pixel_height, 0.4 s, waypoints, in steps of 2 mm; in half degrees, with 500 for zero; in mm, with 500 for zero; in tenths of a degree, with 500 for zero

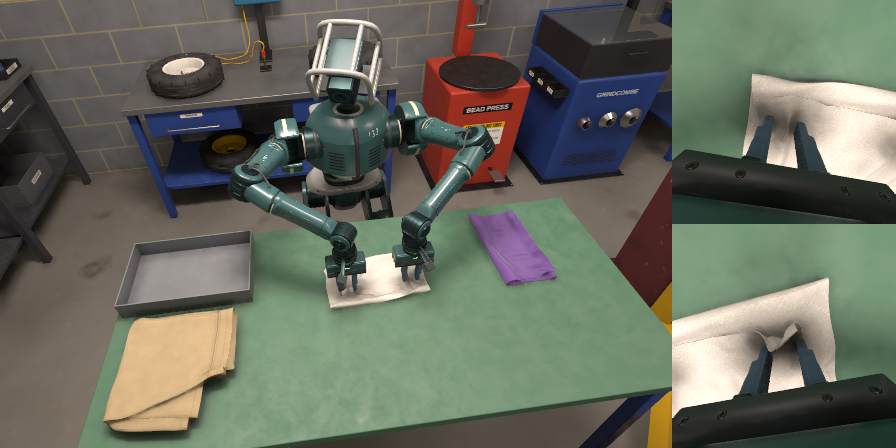R -13 987 776, 2 100 0, -99 2 -13, 32. L 178 985 803, 0 100 -1, -99 0 -12, 28. Base. Camera 1823, -3 69 73, 100 5 0

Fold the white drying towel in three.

R344285417500500500512 L411275419500500500510 B500500500
